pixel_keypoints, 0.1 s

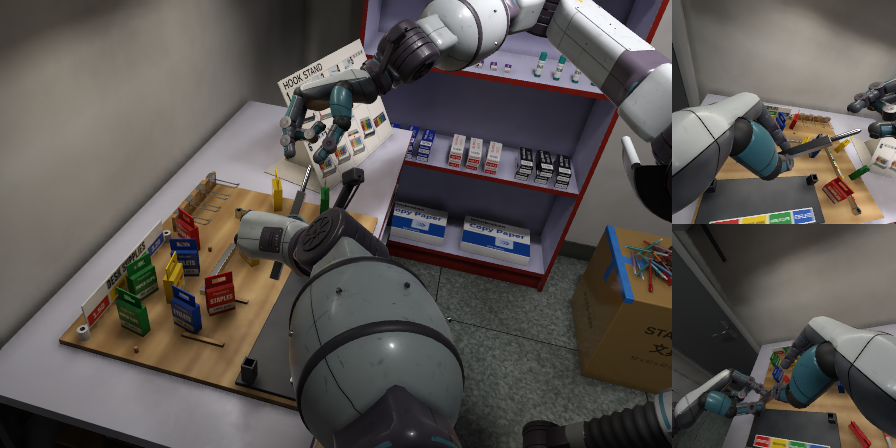R -50 -120 866, -28 93 -23, -94 -21 27, 16, tips 21 33 153, 23 83 155, 9 55 93. L -85 22 842, 9 10 99, 99 12 -10, 2, tips 22 -40 153, 25 -68 155, 9 -56 79. Base. Camera 756, 8 -79 -60

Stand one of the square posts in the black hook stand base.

R493308502482404501459397502t500500500i500500500m500500500 L430509500452520500442518499t503485496i502517494m500500500 B500500500
